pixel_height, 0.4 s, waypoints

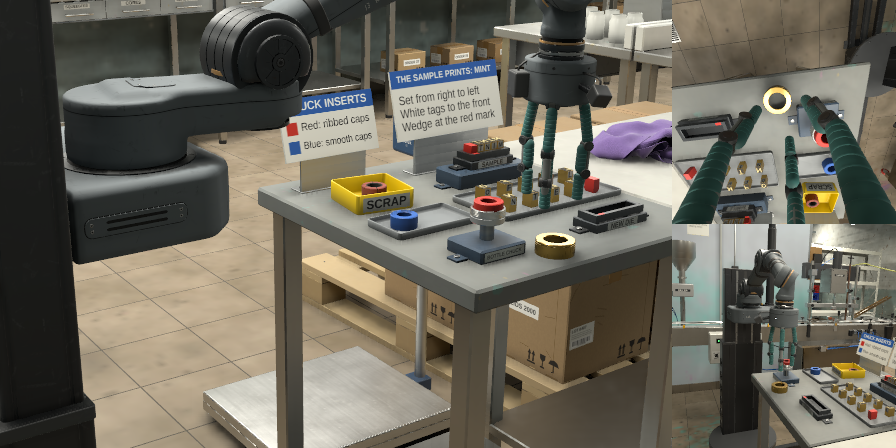R 316 441 1456, -1 100 -1, -35 -1 -94, 71. Base. Camera 537, 0 32 95, 100 0 0

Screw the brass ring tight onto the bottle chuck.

R556213061500511498504
